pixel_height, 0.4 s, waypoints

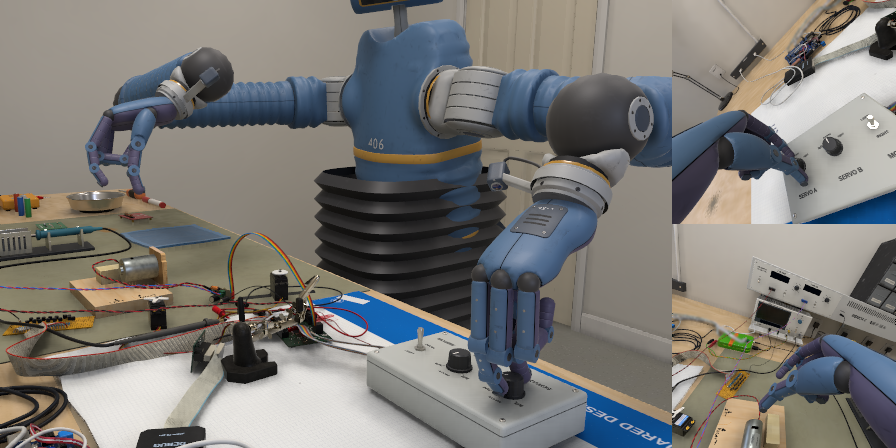R -315 115 905, -7 88 -47, -94 -22 -26, 20, tips 16 16 144, 15 66 142, 6 36 78, -8 32 70. L 151 229 498, 0 100 0, 72 0 69, 12, tips 17 -18 144, 15 -56 143, 6 -35 80, -9 -31 70. Camera 292, 0 19 98, 100 -1 0

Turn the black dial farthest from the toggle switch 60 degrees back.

R120180177500500500498t499501500i500500500m500499502r500500500 L509373063500501500488t499490500i501511496m500501499r500500499
